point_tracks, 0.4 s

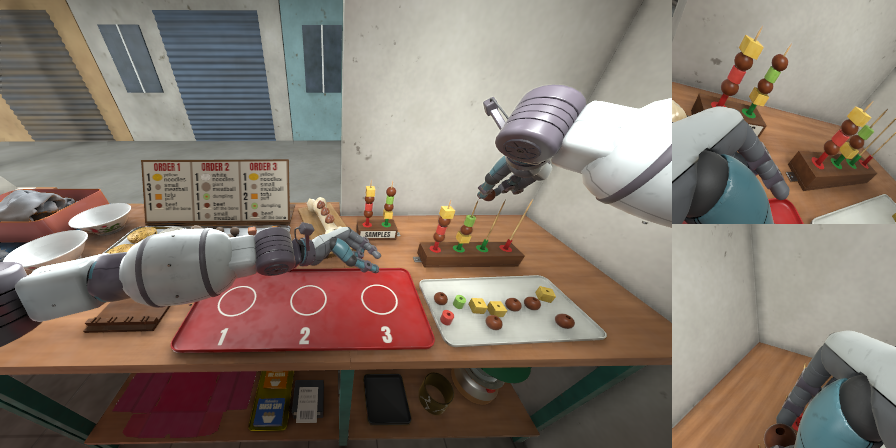R 395 -81 565, -9 45 89, 98 -10 16, 10, tips 21 36 153, 24 76 154, 9 56 78. L 96 93 581, 87 49 6, -23 52 -82, 16, tips 21 -32 153, 23 -83 155, 8 -54 92. Base. Head 10 34. Camera 508, 0 -83 -56
0: (533.4, 157.4, 0.459)
1: (486.3, 191.4, 0.563)
2: (496.5, 190.5, 0.568)
3: (0.021, 0.036, 0.153)
4: (0.024, 0.076, 0.154)
5: (0.009, 0.056, 0.078)
10: (331.7, 236.5, 0.573)
11: (371.3, 263.7, 0.566)
12: (372.7, 254.6, 0.596)
13: (0.021, -0.032, 0.153)
14: (0.023, -0.083, 0.155)
15: (0.008, -0.054, 0.092)
base: (0.000, 0.000, 0.000)
head: (0.174, 0.592)

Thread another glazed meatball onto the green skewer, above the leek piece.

0: (530.6, 157.4, 0.464)
1: (486.1, 190.8, 0.570)
2: (493.0, 190.2, 0.573)
3: (0.022, 0.045, 0.151)
4: (0.025, 0.068, 0.152)
10: (331.7, 236.5, 0.573)
11: (371.3, 263.7, 0.566)
12: (372.7, 254.6, 0.595)
13: (0.021, -0.033, 0.153)
14: (0.023, -0.082, 0.155)
